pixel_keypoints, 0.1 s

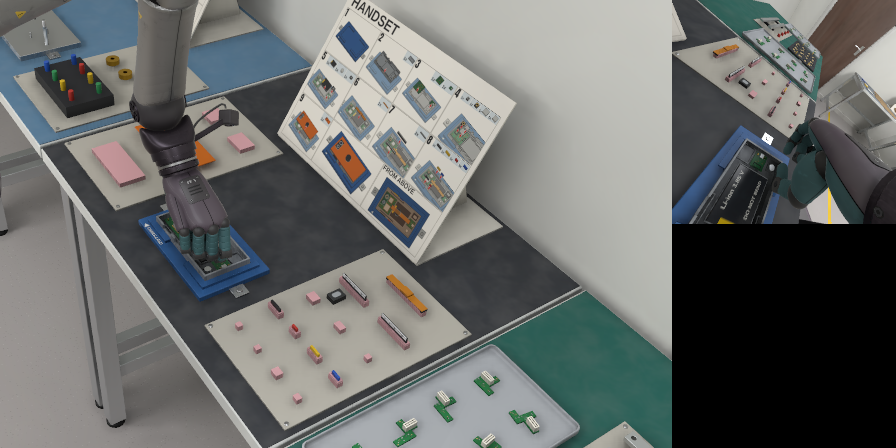R -192 45 1362, -7 77 64, 57 55 -61, 6, tips 17 32 106, 18 62 108, 6 43 74, -10 41 66, -21 39 60. Base. Camera 979, 7 -76 -64

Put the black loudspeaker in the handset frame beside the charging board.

R371448499369536498376548500t500500500i500500500m500500500l500500500
